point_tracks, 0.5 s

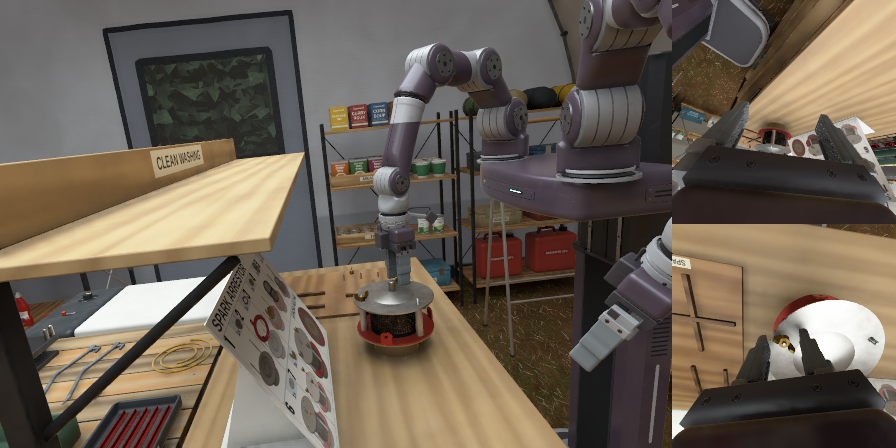R 147 122 934, 10 97 23, 35 18 -92, 42. L 350 151 515, -17 77 61, -83 22 -51, 94. Base. Camera 1271, -10 -97 -23
0: (393.9, 225.7, 0.906)
1: (391.1, 271.2, 0.963)
2: (404.2, 279.2, 0.906)
10: (668.4, 276.0, 0.442)
11: (582.2, 357.1, 0.486)
12: (625.6, 324.6, 0.544)
base: (0.000, 0.000, 0.000)

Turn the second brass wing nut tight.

0: (394.2, 225.9, 0.906)
1: (395.3, 273.9, 0.943)
2: (399.4, 276.6, 0.925)
10: (668.3, 276.0, 0.441)
11: (582.1, 357.1, 0.486)
12: (625.5, 324.6, 0.544)
